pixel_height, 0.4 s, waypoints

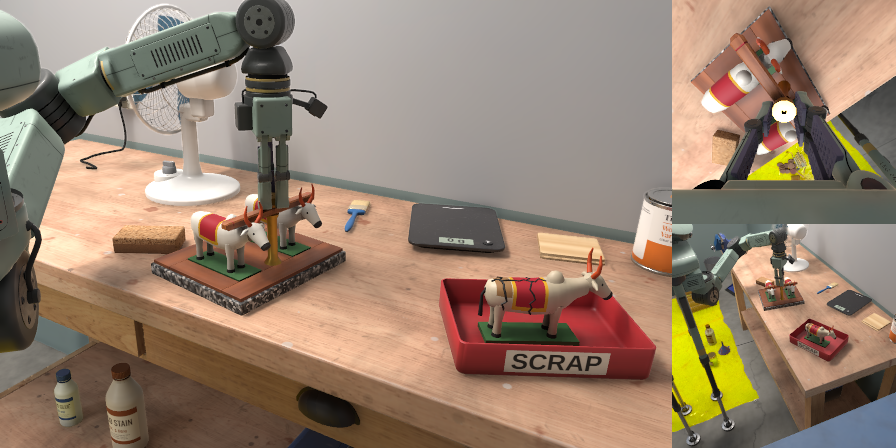R -94 277 837, 0 100 0, 29 0 -96, 27. Base. Camera 417, 1 36 93, 100 -2 0

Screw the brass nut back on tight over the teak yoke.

R270192141501601499493 B500500500
